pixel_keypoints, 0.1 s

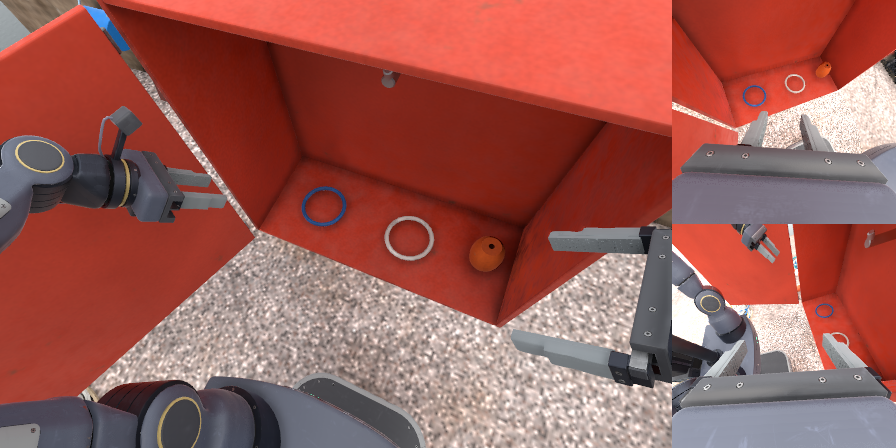R 201 61 354, -64 1 77, 54 -71 46, 110. L -201 -53 595, 64 1 77, 60 63 -50, 46. Camera 1604, -11 -44 -89

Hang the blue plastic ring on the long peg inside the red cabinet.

R877625500 L331443586407466583387435576
